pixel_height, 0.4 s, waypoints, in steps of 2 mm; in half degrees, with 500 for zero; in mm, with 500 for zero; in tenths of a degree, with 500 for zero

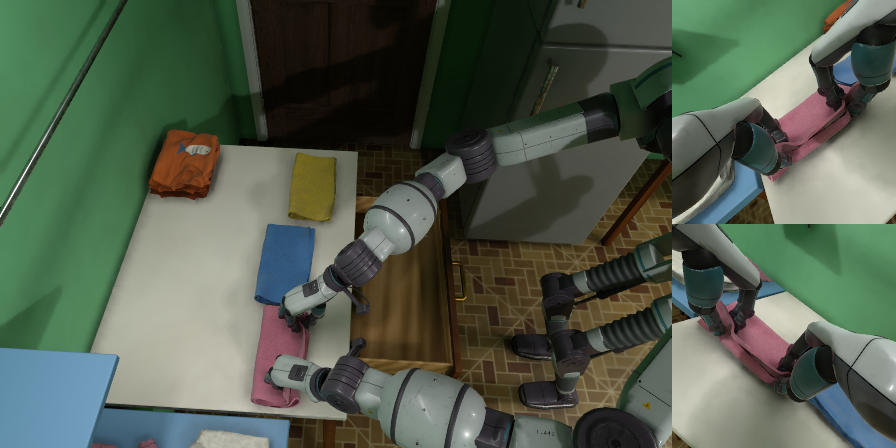R -70 1157 532, -10 99 -7, -98 -11 -15, 2, tips 23 46 153, 31 69 155, 6 69 153. L -85 1157 383, -8 99 8, 95 10 -30, 3, tips 22 -49 153, 30 -72 155, 6 -72 153. Base. Camera 1963, 1 81 59, 100 -1 0

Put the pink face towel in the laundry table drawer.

R301323401500500499498t502527489i498481492m500494497 L292382403500500503544t499523499i499479499m500479501 B500500500
